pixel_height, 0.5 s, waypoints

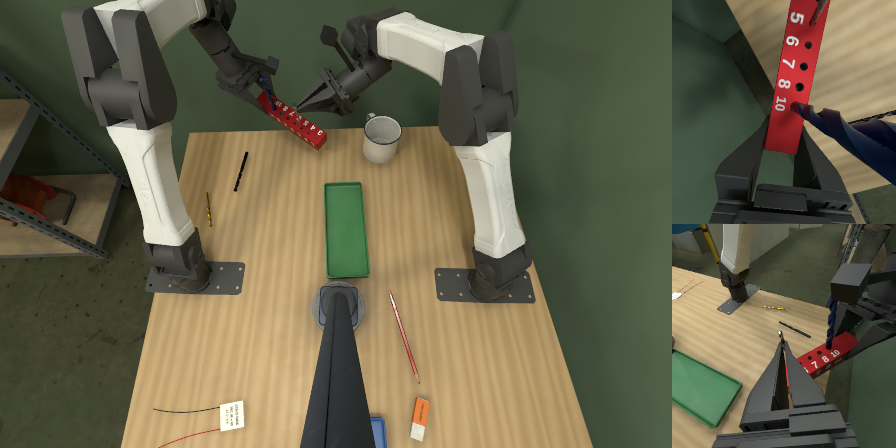R -72 456 475, -81 42 -40, -51 -18 84, 4. L -157 524 554, 32 95 0, -61 21 -77, 36. Camera 623, 0 91 42, 100 0 0

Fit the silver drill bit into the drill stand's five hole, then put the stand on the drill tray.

R300108163499499500496 L268103099500500500490
